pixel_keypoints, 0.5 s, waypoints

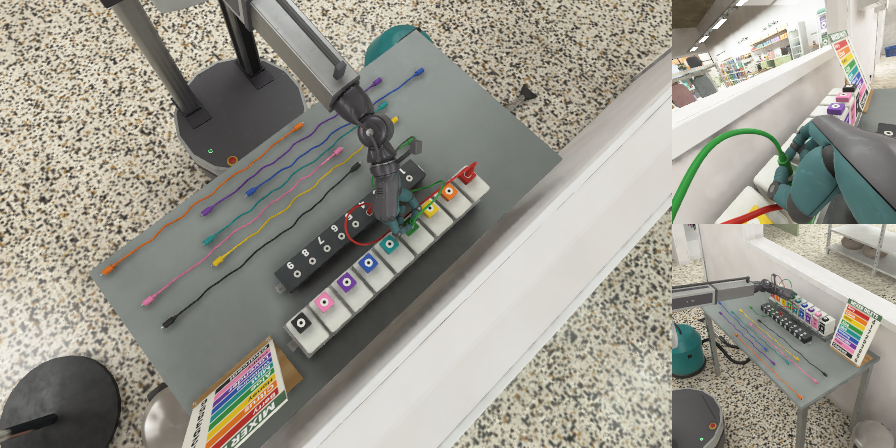R 179 3 819, 69 54 48, -48 84 -25, 0, tips 19 36 103, 19 60 104, 7 32 69, -8 28 64, -17 31 56. Base. Camera 948, 2 -27 -96

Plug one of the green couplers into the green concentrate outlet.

R543457506578495507573509505t501520488i504481488m500500500r500500500l500500502 B500500500
